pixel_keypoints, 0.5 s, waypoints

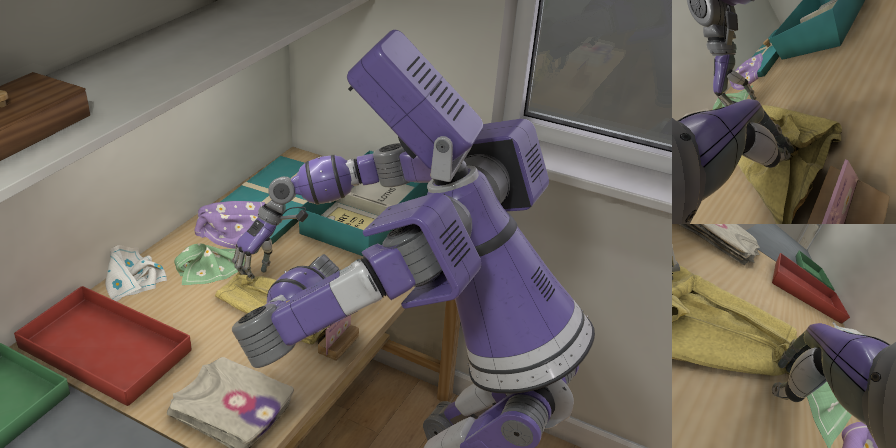R -203 121 2098, 0 83 55, -77 36 -53, 26, tips 15 26 124, 20 67 125, 4 68 125, -13 68 122. L -52 215 1949, -1 83 55, 38 51 -77, 0, tips 12 -43 123, 21 -48 125, 8 -51 128, -13 -47 122. Base. Camera 1281, 0 -83 -55

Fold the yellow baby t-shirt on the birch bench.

R418511500427564499414573501t500500500i500500500m500499500r500500500 L477573500481642494474624506t503520501i499479501m496485499r500478500 B500500500
